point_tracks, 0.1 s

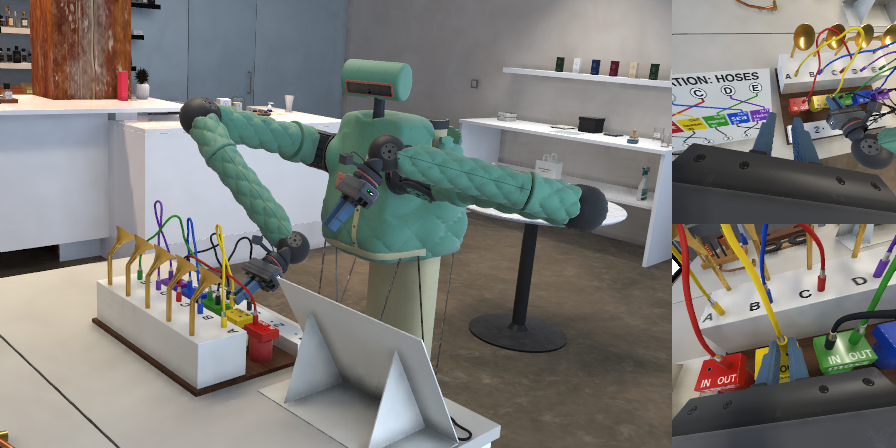R -252 187 1842, -67 60 -45, -67 -22 70, 12. L -11 -1 1680, -62 78 -5, -38 -25 89, 23. Base. Camera 780, 6 -97 -25
0: (268.7, 267.3, 1.895)
1: (238.8, 298.8, 1.830)
2: (231.5, 295.0, 1.853)
10: (362.4, 181.9, 1.686)
11: (326.8, 220.3, 1.699)
12: (333.8, 225.0, 1.661)
base: (0.000, 0.000, 0.000)

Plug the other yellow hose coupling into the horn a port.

0: (268.6, 268.5, 1.897)
1: (237.3, 299.4, 1.836)
2: (232.7, 297.0, 1.850)
